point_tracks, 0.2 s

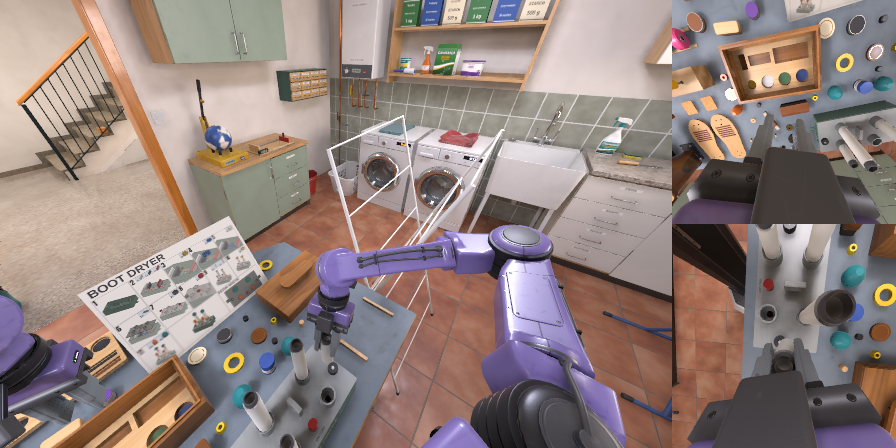R -23 289 554, -12 94 31, -94 -21 28, 28. L -405 286 371, 0 80 60, 86 -30 40, 30. Base. Camera 745, 0 -80 -59
0: (331.3, 302.3, 0.517)
1: (335.0, 348.6, 0.547)
2: (316.1, 341.2, 0.560)
10: (19.1, 371.0, 0.299)
11: (99.9, 393.6, 0.381)
12: (59.0, 412.8, 0.361)
base: (0.000, 0.000, 0.000)

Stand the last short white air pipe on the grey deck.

0: (331.5, 328.1, 0.471)
1: (333.2, 376.3, 0.502)
2: (317.0, 369.3, 0.513)
10: (19.5, 371.3, 0.300)
11: (100.1, 393.8, 0.381)
12: (59.3, 412.9, 0.361)
